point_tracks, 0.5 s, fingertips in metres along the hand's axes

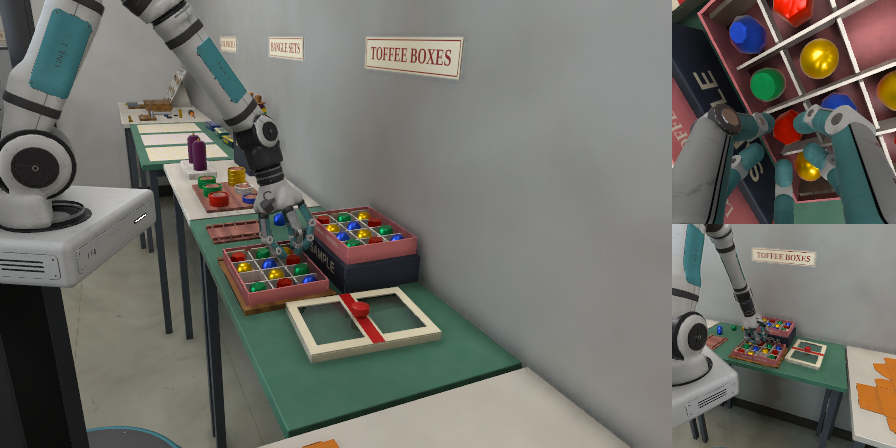R -97 51 1073, 26 94 23, -52 -7 85, 40, tips 0 -28 147, 26 -8 146, 17 22 147, -17 22 147, -27 -9 147. Base. Camera 473, 3 -94 -34
0: (274.7, 194.0, 1.045)
1: (296.8, 247.8, 1.048)
2: (284.9, 244.8, 1.099)
3 thumb: (0.000, -0.028, 0.147)
4 index: (0.026, -0.008, 0.146)
5 middle: (0.017, 0.022, 0.147)
6 ring: (-0.017, 0.022, 0.147)
7 little: (-0.027, -0.009, 0.147)
base: (0.000, 0.000, 0.000)

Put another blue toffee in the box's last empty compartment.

0: (269.1, 163.5, 1.120)
1: (290.4, 213.6, 1.122)
2: (278.4, 212.5, 1.174)
3 thumb: (0.000, -0.029, 0.147)
4 index: (0.027, -0.009, 0.147)
5 middle: (0.017, 0.023, 0.147)
6 ring: (-0.017, 0.023, 0.147)
7 little: (-0.028, -0.009, 0.147)
